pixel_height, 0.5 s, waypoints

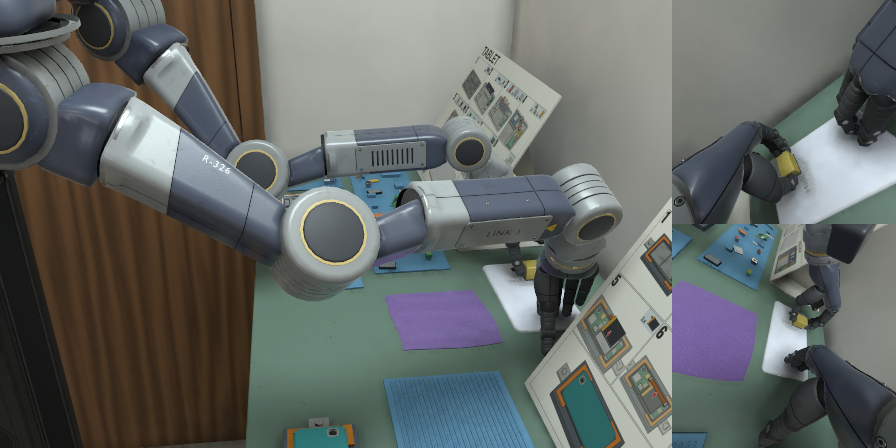R 269 533 753, -2 99 -13, 27 14 95, 96, tips 15 -12 123, 21 106 124, 4 107 125, -13 107 122, -28 104 102. L 295 537 921, 2 100 0, -100 2 -8, 28, tips 16 -27 124, 23 -69 125, 6 -69 125, -10 -43 56, -22 -42 51. Base. Camera 559, -1 44 90, 100 3 0

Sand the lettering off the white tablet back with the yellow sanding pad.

R544333016496500503500t500500500i500500500m501493503r500500500 L535275014500500501485t503463484i498521493m499518492r500501500l500500500 B500500500
